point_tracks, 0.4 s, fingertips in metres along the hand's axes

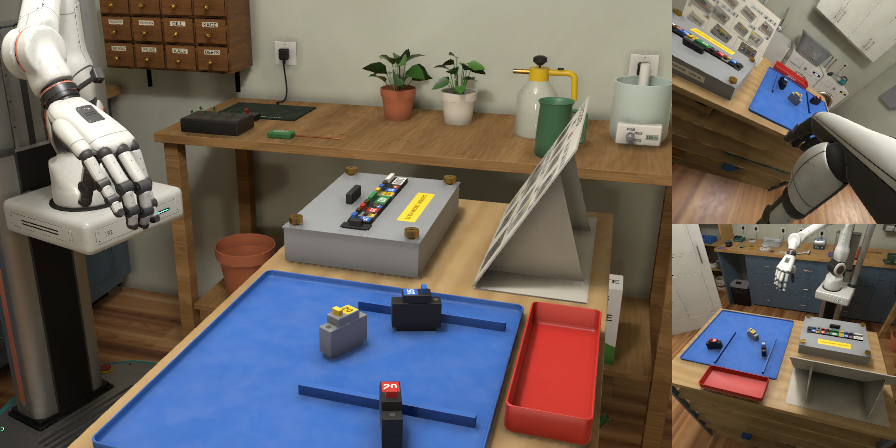R -383 -32 1349, 1 93 36, 83 19 -52, 136, tips 21 -15 175, 30 148 177, 6 149 178, -18 150 173, -40 147 146. Base. Camera 599, -2 -93 -36
0: (106.8, 137.9, 1.305)
1: (85.5, 197.2, 1.390)
2: (146.7, 213.0, 1.308)
3 thumb: (0.021, -0.015, 0.175)
4 index: (0.030, 0.148, 0.177)
5 middle: (0.006, 0.149, 0.178)
6 ring: (-0.018, 0.150, 0.173)
7 little: (-0.040, 0.147, 0.146)
base: (0.000, 0.000, 0.000)

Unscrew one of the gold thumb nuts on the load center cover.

0: (103.7, 111.6, 1.290)
1: (82.3, 173.1, 1.374)
2: (144.1, 187.7, 1.292)
